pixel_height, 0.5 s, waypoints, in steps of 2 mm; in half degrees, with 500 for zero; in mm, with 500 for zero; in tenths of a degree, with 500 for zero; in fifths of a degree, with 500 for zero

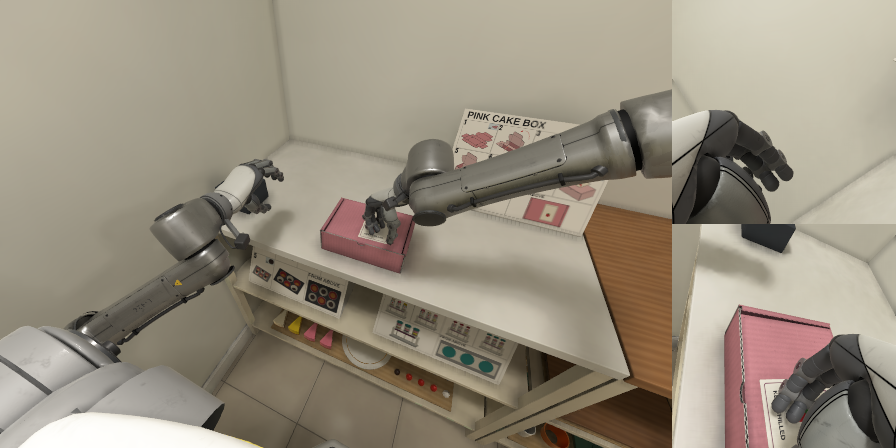R 112 464 454, 9 99 -14, -53 17 83, 40, tips 14 23 134, 25 79 135, 7 79 135, -11 79 131. L -154 379 510, 28 71 65, -28 71 -65, 58, tips 12 -14 135, 25 -88 136, 7 -88 136, -11 -89 131. Base. Head 25 43. Camera 1429, 0 69 73, 100 0 0

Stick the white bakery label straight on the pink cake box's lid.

R422223514506500505511t499493500i500506500m500506500r500507500 L271191525500500500501m500500500r500500500 E499500
